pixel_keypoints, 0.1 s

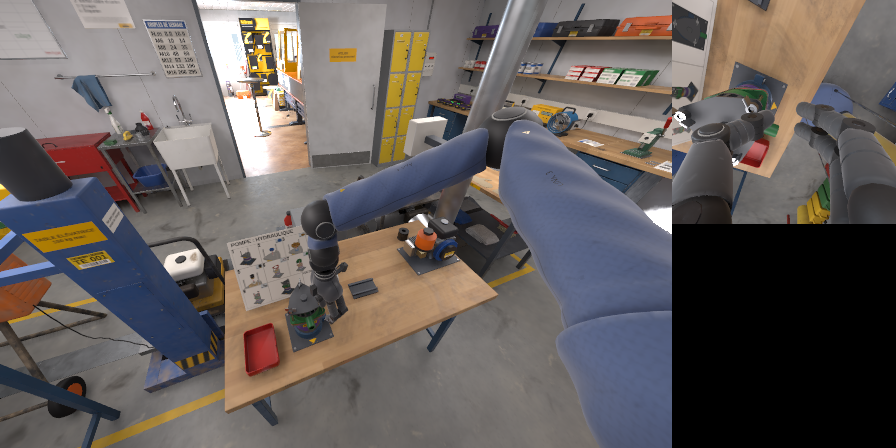R -28 270 724, 1 77 64, 65 48 -59, 27, tips 0 -24 175, 15 25 178, -15 25 178. Base. Camera 884, 0 -77 -63

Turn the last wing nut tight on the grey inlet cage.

R482588506479613509490630501t500499500i500500500m500500500 B500500500
